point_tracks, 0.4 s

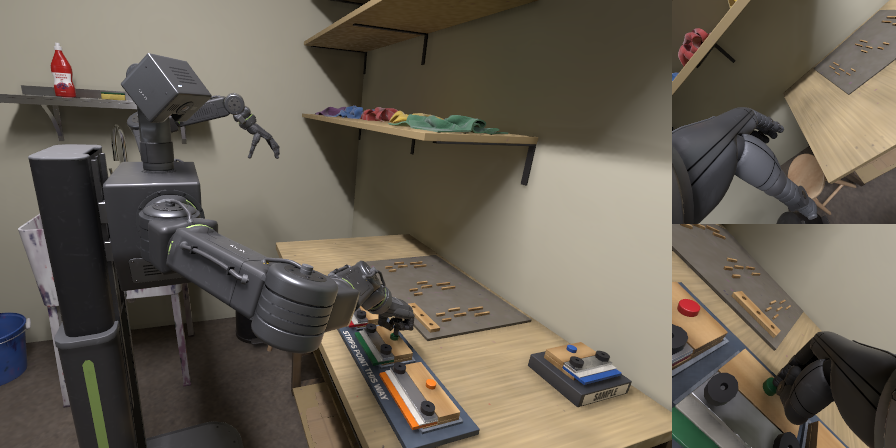R 142 256 849, 8 92 38, 90 -23 37, 0, tips 17 37 67, 15 41 105, 5 36 63, -9 34 56, -18 32 51. L -265 -249 1311, -6 95 31, -92 7 -39, 81, tips 13 10 103, 18 -89 104, 3 -90 105, -11 -90 102, -24 -88 86. Base. Camera 559, 6 -95 -31
0: (394.0, 287.8, 0.804)
1: (391.2, 332.5, 0.845)
2: (398.3, 329.6, 0.853)
3: (0.017, 0.037, 0.067)
4: (0.015, 0.041, 0.105)
5: (0.005, 0.036, 0.063)
6: (-0.009, 0.034, 0.056)
7: (-0.018, 0.032, 0.051)
10: (262.5, 121.0, 1.274)
11: (248.8, 154.9, 1.291)
12: (276.2, 155.0, 1.330)
13: (0.013, 0.010, 0.103)
14: (0.018, -0.089, 0.104)
15: (0.003, -0.090, 0.105)
16: (-0.011, -0.090, 0.102)
17: (-0.024, -0.088, 0.086)
base: (0.000, 0.000, 0.000)

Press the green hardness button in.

0: (393.0, 293.8, 0.810)
1: (390.0, 338.3, 0.850)
2: (397.0, 335.5, 0.857)
3: (0.018, 0.037, 0.068)
4: (0.014, 0.041, 0.105)
5: (0.006, 0.036, 0.063)
7: (-0.019, 0.032, 0.051)
10: (262.6, 121.0, 1.274)
11: (248.8, 154.9, 1.291)
12: (276.2, 155.1, 1.330)
